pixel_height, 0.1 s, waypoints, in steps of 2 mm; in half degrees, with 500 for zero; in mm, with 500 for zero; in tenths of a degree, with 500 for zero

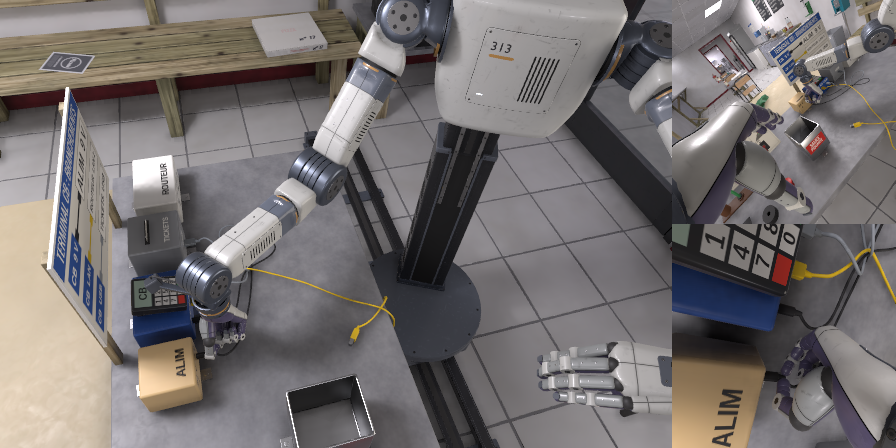R -188 922 402, -2 76 -65, 15 64 75, 0, tips 17 35 106, 19 53 106, 7 44 67, -10 41 61, -21 40 55. L 357 595 242, -30 94 17, 93 33 -15, 96, tips 15 12 123, 21 -106 124, 4 -106 125, -13 -107 122, -28 -104 102. Base. Camera 1774, 4 77 63, 100 -6 0

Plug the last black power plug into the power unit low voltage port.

R217351431500499501510t501493500i498512501m500499505r500500501l500500503 L583376590 B500500501
